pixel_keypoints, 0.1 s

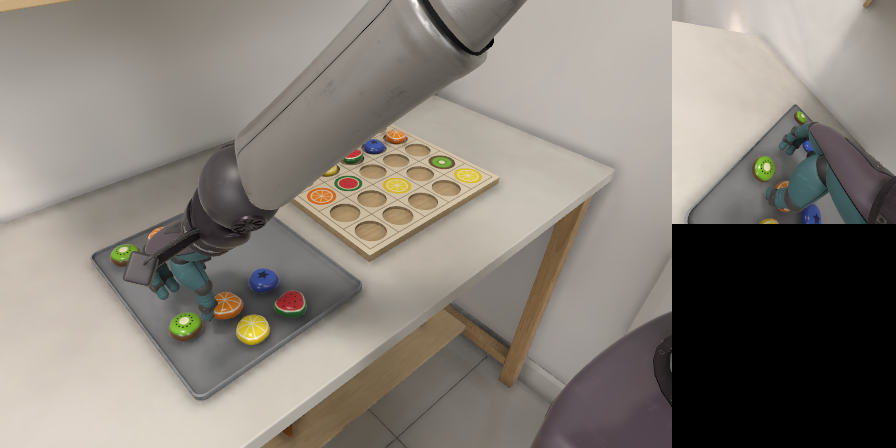R -188 94 603, -1 78 63, -83 -36 43, 56, tips 15 11 124, 24 83 125, 7 82 125, -10 40 66, -21 39 59. Camera 1256, 0 -78 -62

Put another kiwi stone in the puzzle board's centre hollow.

R324517494368647494323606495t500500500i500500500m500500500r500500500l500500500
